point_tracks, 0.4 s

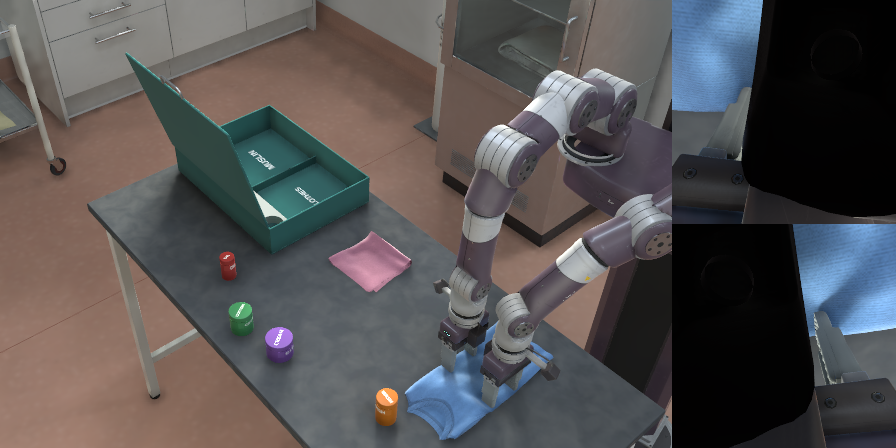R 257 276 1649, 1 75 66, -78 42 -47, 56. L 328 333 1583, 0 75 66, 77 -42 48, 56. Base. Camera 1317, 0 -75 -66
0: (464.2, 316.6, 1.569)
1: (471.0, 346.2, 1.667)
2: (445.4, 364.5, 1.631)
10: (508.0, 351.0, 1.503)
11: (511.8, 379.9, 1.601)
12: (486.3, 399.6, 1.565)
base: (0.000, 0.000, 0.000)

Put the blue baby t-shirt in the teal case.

0: (463.9, 317.4, 1.572)
1: (469.5, 347.8, 1.667)
2: (446.5, 364.1, 1.636)
10: (507.6, 351.8, 1.504)
11: (510.3, 381.5, 1.600)
12: (487.4, 399.2, 1.568)
